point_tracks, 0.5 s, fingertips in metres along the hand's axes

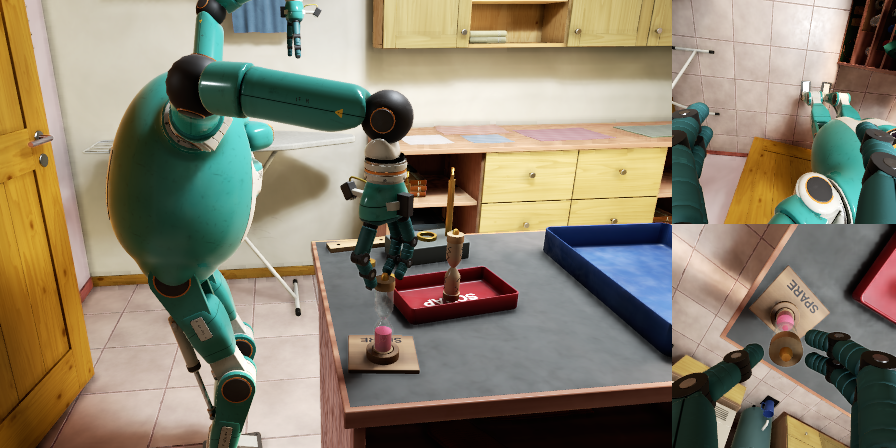R 70 75 804, 1 94 34, 68 -25 69, 37, tips 0 -27 145, 12 26 146, -12 27 146. L -125 -533 1654, 1 94 34, 16 33 -93, 126, tips 0 75 145, 12 -74 147, -12 -74 147. Base. Camera 1355, -1 -94 -34
0: (383.7, 196.3, 0.763)
1: (369.7, 278.5, 0.785)
2: (393.1, 266.7, 0.823)
3 thumb: (0.000, -0.027, 0.145)
4 index: (0.012, 0.026, 0.146)
5 middle: (-0.012, 0.027, 0.146)
10: (293.4, 9.8, 1.613)
11: (296.9, 52.3, 1.586)
12: (292.5, 50.6, 1.722)
13 thumb: (0.000, 0.075, 0.145)
14 index: (0.012, -0.074, 0.147)
15 middle: (-0.012, -0.074, 0.147)
base: (0.000, 0.000, 0.000)

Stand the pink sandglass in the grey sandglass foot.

0: (383.5, 201.6, 0.766)
1: (370.9, 282.7, 0.789)
2: (391.7, 272.0, 0.824)
3 thumb: (0.000, -0.024, 0.146)
4 index: (0.012, 0.023, 0.147)
5 middle: (-0.012, 0.021, 0.147)
10: (293.3, 9.8, 1.613)
11: (296.9, 52.2, 1.586)
12: (292.4, 50.6, 1.722)
